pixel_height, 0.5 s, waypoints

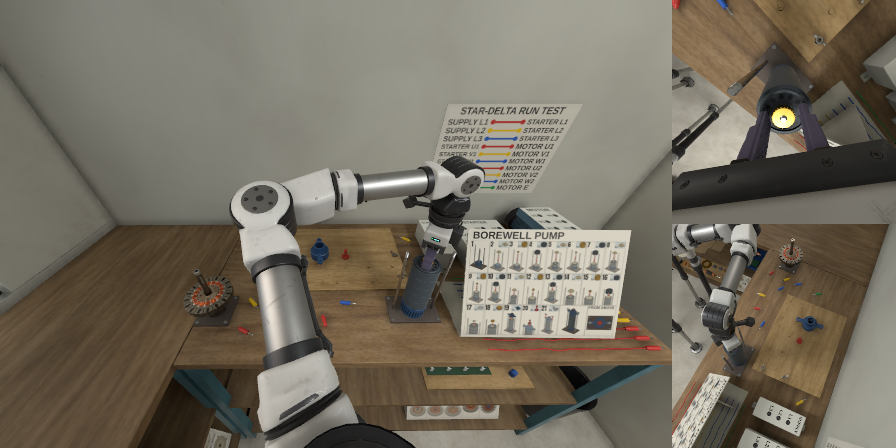R 234 405 400, -1 100 1, 53 -1 85, 36. Base. Camera 624, 0 59 80, 100 0 0

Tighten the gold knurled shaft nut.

R428258218500506500477 B500500500
